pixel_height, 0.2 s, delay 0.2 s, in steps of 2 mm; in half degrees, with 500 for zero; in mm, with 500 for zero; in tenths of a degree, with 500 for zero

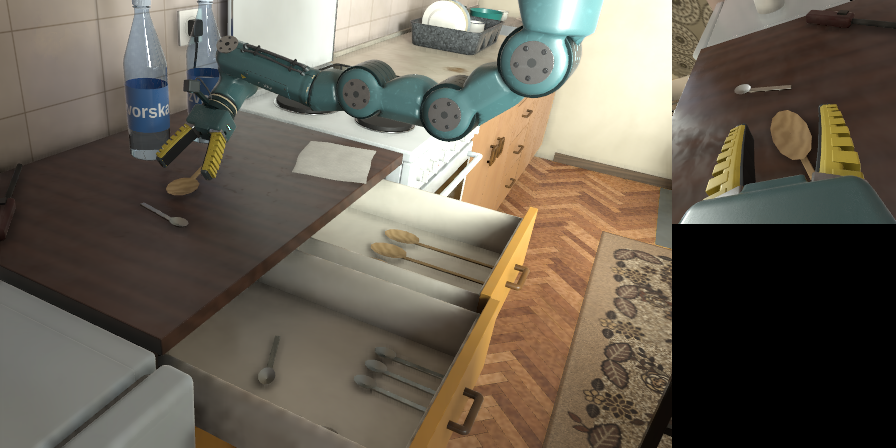R -248 462 1045, -34 59 -73, -90 0 43, 80. Base. Camera 1359, 4 47 88, 100 -9 0

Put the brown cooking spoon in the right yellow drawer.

R179185432500500501499 B500500500
